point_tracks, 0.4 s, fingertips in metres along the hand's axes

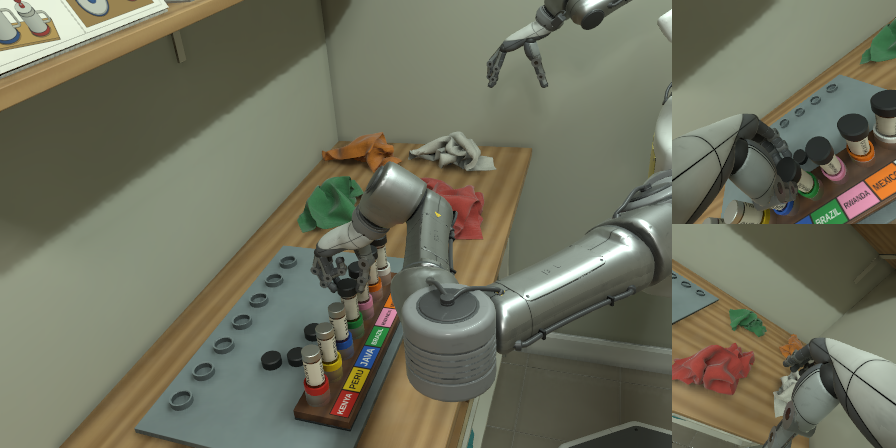R 436 -340 1521, 12 87 49, -86 -15 48, 104, tips 9 -10 133, 25 112 135, 7 113 135, -11 113 131. L 20 108 1145, 12 86 49, 92 8 -37, 32, tips 15 -27 134, 26 -74 135, 7 -75 135, -11 -47 60. Base. Camera 1602, -12 -86 -49
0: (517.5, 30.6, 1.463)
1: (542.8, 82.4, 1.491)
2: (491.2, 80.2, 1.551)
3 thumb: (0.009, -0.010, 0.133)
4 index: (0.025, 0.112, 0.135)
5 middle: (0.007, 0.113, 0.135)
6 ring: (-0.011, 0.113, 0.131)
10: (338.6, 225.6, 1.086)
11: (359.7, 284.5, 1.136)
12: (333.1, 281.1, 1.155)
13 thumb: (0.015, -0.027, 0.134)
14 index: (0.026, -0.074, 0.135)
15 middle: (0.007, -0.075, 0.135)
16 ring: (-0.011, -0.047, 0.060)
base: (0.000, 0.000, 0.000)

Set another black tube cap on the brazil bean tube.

0: (517.4, 30.7, 1.463)
1: (542.7, 82.5, 1.491)
2: (491.1, 80.2, 1.551)
10: (338.6, 226.8, 1.087)
11: (360.8, 285.7, 1.136)
12: (332.3, 282.1, 1.157)
13 thumb: (0.015, -0.025, 0.133)
14 index: (0.026, -0.077, 0.135)
15 middle: (0.007, -0.078, 0.135)
16 ring: (-0.011, -0.046, 0.060)
